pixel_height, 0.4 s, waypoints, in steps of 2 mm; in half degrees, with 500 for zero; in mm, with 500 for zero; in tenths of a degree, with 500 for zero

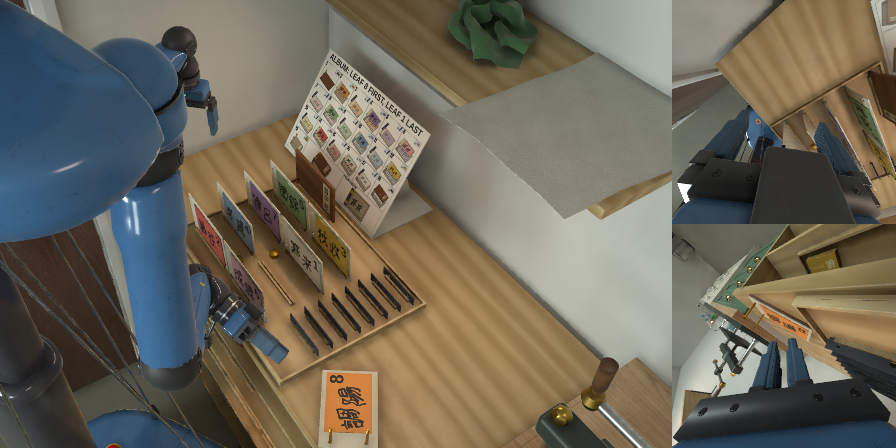R -101 1257 860, 77 45 -45, 6 65 75, 14. L -330 1110 1406, 0 100 0, 98 0 -21, 94. Base. Camera 2136, 1 72 70, 100 -1 0

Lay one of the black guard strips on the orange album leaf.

R279342449535539508500 L192124513
